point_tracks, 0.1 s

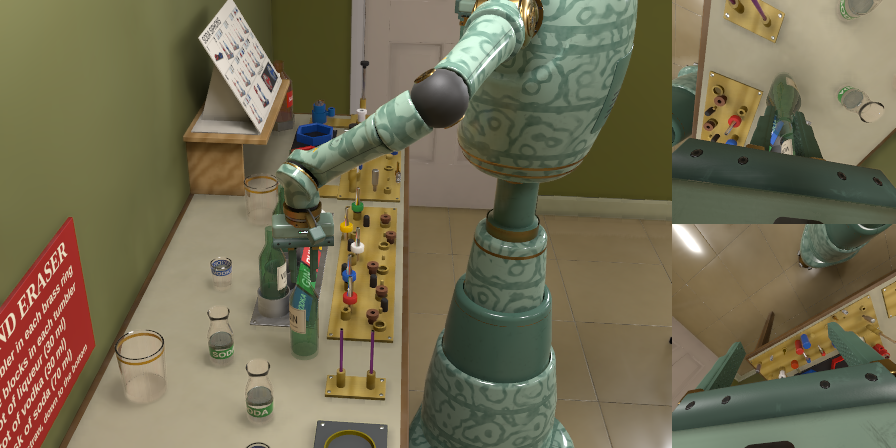R 368 -502 2207, 0 87 49, -41 45 -80, 110. L -62 95 1513, -1 87 49, -100 4 -9, 25. Base. Camera 1011, 1 -87 -50
0: (472.4, -3.2, 2.148)
1: (475.0, 34.7, 2.259)
2: (462.0, 47.2, 2.155)
10: (301.6, 218.0, 1.454)
11: (290.5, 274.1, 1.511)
12: (314.3, 273.0, 1.515)
base: (0.000, 0.000, 0.000)

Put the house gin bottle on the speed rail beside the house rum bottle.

0: (472.3, -3.2, 2.148)
1: (475.0, 34.7, 2.259)
2: (461.9, 47.2, 2.155)
10: (301.3, 210.7, 1.446)
11: (293.0, 267.6, 1.503)
12: (311.4, 266.0, 1.508)
